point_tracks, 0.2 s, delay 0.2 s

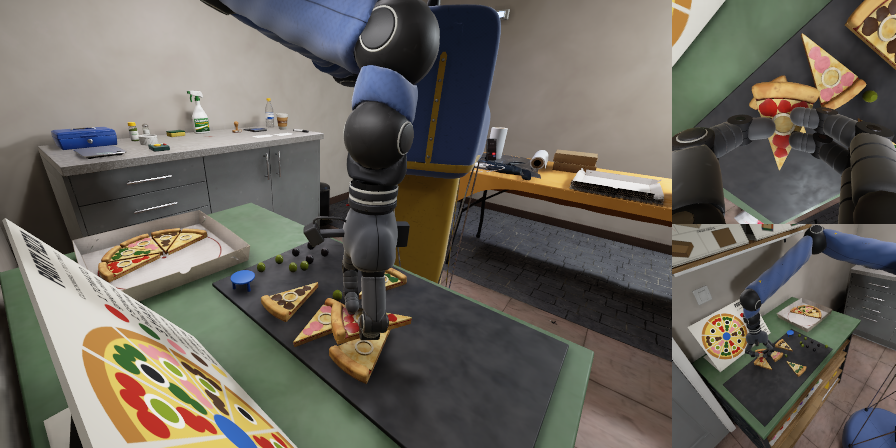R 41 139 465, -2 91 41, -7 -41 91, 15, tips 0 -21 158, 15 16 160, -15 17 160. Base. Camera 394, 2 -91 -41
0: (368.0, 245.0, 0.416)
1: (364.3, 324.8, 0.449)
2: (360.8, 308.8, 0.481)
3: (0.000, -0.021, 0.158)
4: (0.015, 0.016, 0.160)
5: (-0.015, 0.017, 0.160)
base: (0.000, 0.000, 0.000)

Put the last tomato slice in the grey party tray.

0: (306.0, 221.6, 0.485)
1: (304.9, 288.9, 0.527)
2: (310.7, 282.5, 0.544)
3: (0.000, -0.019, 0.157)
4: (0.015, 0.014, 0.158)
5: (-0.015, 0.015, 0.158)
